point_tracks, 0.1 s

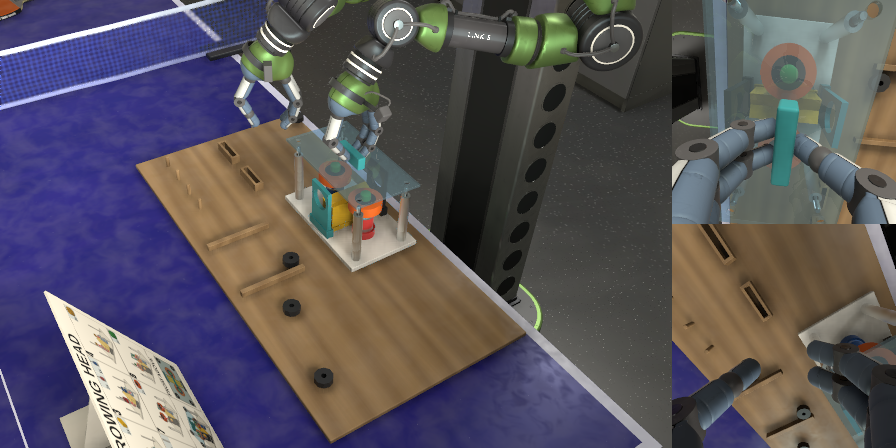R -121 -192 1304, -2 75 66, 99 -5 10, 36, tips 0 -27 146, 12 26 146, -12 26 146. L 28 -126 1245, -1 75 66, -84 35 -41, 8, tips 0 13 144, 12 -12 147, -12 -12 146. Base. Camera 901, 2 -75 -66
0: (266.1, 58.2, 1.225)
1: (253.3, 118.2, 1.301)
2: (284.3, 117.0, 1.307)
3: (0.000, -0.027, 0.146)
4: (0.012, 0.026, 0.146)
5: (-0.012, 0.026, 0.146)
10: (352.8, 90.5, 1.166)
11: (344.1, 153.0, 1.239)
12: (357.6, 148.0, 1.251)
13: (0.000, 0.013, 0.144)
14: (0.012, -0.012, 0.147)
15: (-0.012, -0.012, 0.146)
base: (0.000, 0.000, 0.000)

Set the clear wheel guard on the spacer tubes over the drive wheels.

0: (266.3, 58.3, 1.224)
1: (253.5, 118.2, 1.301)
2: (284.3, 117.0, 1.306)
10: (352.5, 90.4, 1.165)
11: (346.3, 152.0, 1.241)
12: (355.8, 148.4, 1.249)
13: (0.000, -0.016, 0.127)
14: (0.012, 0.015, 0.132)
15: (-0.012, 0.015, 0.132)
